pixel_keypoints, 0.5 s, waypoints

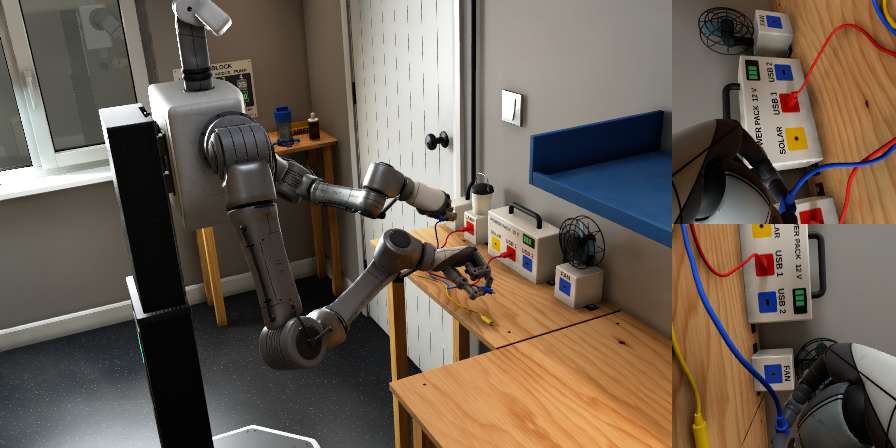R 340 151 1570, 68 70 -21, 69 -52 51, 0, tips 18 40 122, 19 62 123, 7 49 68, -11 46 60. L 294 -17 1911, 45 34 83, -84 -15 52, 3, tips 18 -38 122, 18 -66 124, 7 -49 68, -11 -46 61. Camera 845, -7 -92 -38

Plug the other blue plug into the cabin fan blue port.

R625542489665595504667587507t503528486i506474483m500500499r500501500 L598470489615496483620498484t501484494i503517492m500500500r500500500
